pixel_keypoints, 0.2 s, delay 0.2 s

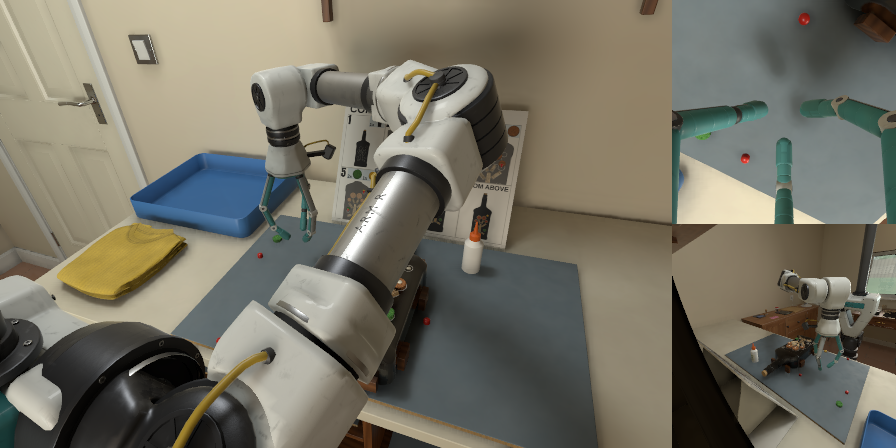R -79 18 850, 8 83 55, -32 54 -78, 33, tips 0 -23 199, 20 12 199, -20 12 199. Camera 576, -7 -83 -55

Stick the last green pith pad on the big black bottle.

R430425610444484604434505604i500500500m500500500
